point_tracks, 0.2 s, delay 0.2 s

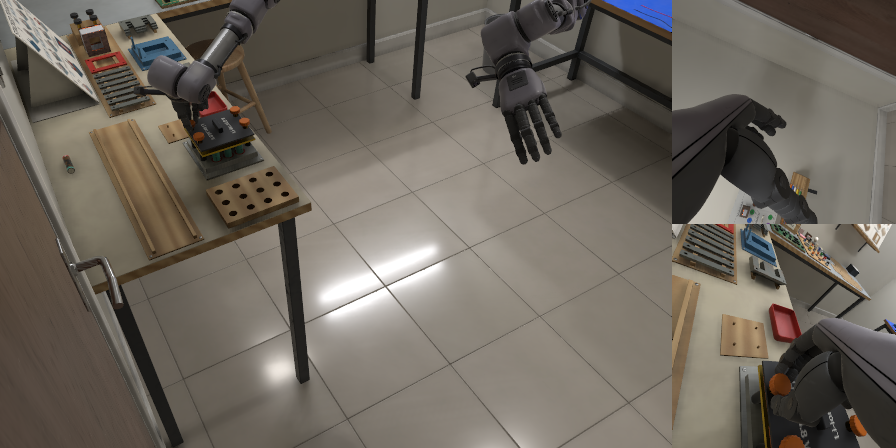R -375 -259 1567, 2 72 69, 7 -69 72, 22, tips 11 28 124, 22 66 125, 5 66 126, -12 43 55, -28 40 50. L 347 -135 1093, 41 90 17, 33 -32 89, 96, tips 15 12 123, 26 -105 124, 5 -106 125, -16 -106 122, -40 -102 103. Base. Camera 1778, -2 -73 -69
0: (179.3, 80.3, 1.485)
1: (186.5, 126.5, 1.552)
2: (190.5, 117.1, 1.583)
3: (0.011, 0.028, 0.124)
4: (0.022, 0.066, 0.125)
5: (0.005, 0.066, 0.126)
6: (-0.012, 0.043, 0.055)
7: (-0.028, 0.040, 0.050)
10: (505.4, 84.3, 1.072)
11: (530.9, 140.8, 1.144)
12: (527.9, 154.4, 1.041)
13: (0.015, 0.012, 0.123)
14: (0.026, -0.105, 0.124)
15: (0.005, -0.106, 0.125)
16: (-0.016, -0.106, 0.122)
17: (-0.040, -0.102, 0.103)
base: (0.000, 0.000, 0.000)

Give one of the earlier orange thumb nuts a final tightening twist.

0: (179.5, 79.9, 1.483)
1: (186.4, 127.2, 1.548)
2: (191.2, 115.9, 1.584)
3: (0.013, 0.024, 0.124)
4: (0.022, 0.071, 0.125)
5: (0.005, 0.069, 0.126)
6: (-0.012, 0.041, 0.063)
7: (-0.027, 0.038, 0.058)
10: (505.4, 84.3, 1.072)
11: (530.9, 140.8, 1.144)
12: (527.9, 154.3, 1.041)
